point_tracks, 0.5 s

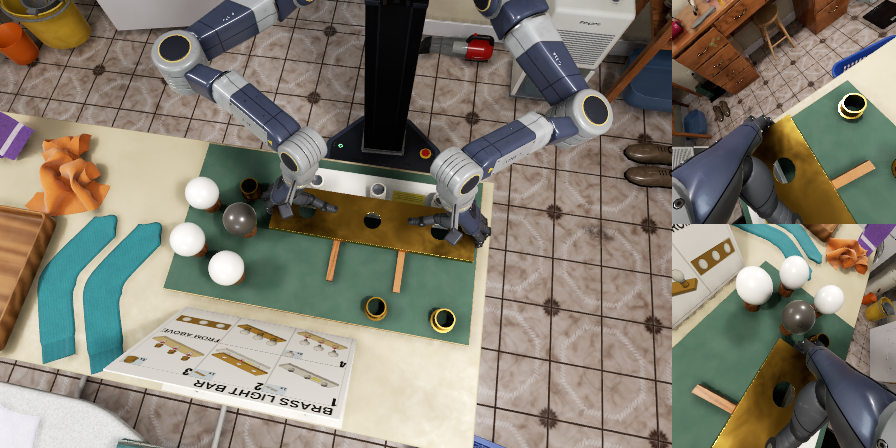R -71 -27 980, 44 44 78, -87 -1 49, 96, tips 15 -36 107, 21 131 106, 4 132 107, -13 132 104, -30 124 85. L 231 22 943, -37 31 87, -92 -28 -29, 96, tips 15 36 106, 21 -131 106, 4 -132 107, -12 -132 103, -30 -124 85. Base. Camera 1895, -6 -33 -94
0: (274.9, 184.1, 0.885)
1: (325.6, 211.0, 0.951)
2: (283.0, 211.1, 1.008)
3: (0.015, -0.036, 0.107)
4: (0.021, 0.131, 0.106)
5: (0.004, 0.132, 0.107)
6: (-0.013, 0.132, 0.104)
7: (-0.030, 0.124, 0.085)
10: (476.3, 214.8, 0.839)
11: (417.5, 225.6, 0.927)
12: (462.3, 240.1, 0.960)
13: (0.015, 0.036, 0.106)
14: (0.021, -0.131, 0.106)
15: (0.004, -0.132, 0.107)
16: (-0.012, -0.132, 0.103)
17: (-0.030, -0.124, 0.085)
base: (0.000, 0.000, 0.000)

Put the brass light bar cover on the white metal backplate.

0: (285.5, 151.1, 0.915)
1: (334.5, 179.0, 0.980)
2: (292.8, 181.1, 1.038)
4: (0.020, 0.125, 0.110)
5: (0.004, 0.125, 0.111)
6: (-0.013, 0.128, 0.107)
7: (-0.030, 0.125, 0.084)
10: (477.0, 178.7, 0.870)
11: (419.8, 191.8, 0.958)
12: (462.8, 207.2, 0.992)
13: (0.014, 0.036, 0.107)
14: (0.020, -0.126, 0.110)
15: (0.004, -0.125, 0.111)
16: (-0.012, -0.128, 0.106)
17: (-0.031, -0.126, 0.084)
